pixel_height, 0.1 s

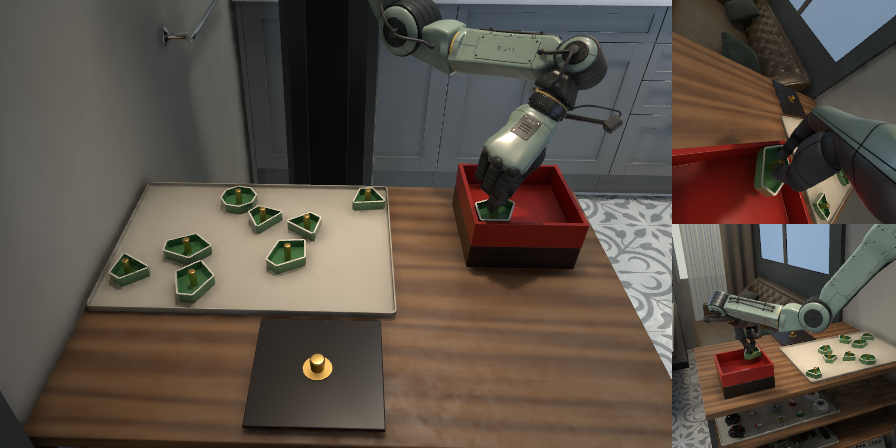R 286 586 810, -17 98 8, -72 -7 -69, 0, tips 19 42 149, 21 70 150, 8 54 76, -14 51 67. Camera 707, 0 62 79, 100 0 0

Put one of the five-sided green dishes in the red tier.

R495205110500500500499t501507498i501493498m500500500r500500500
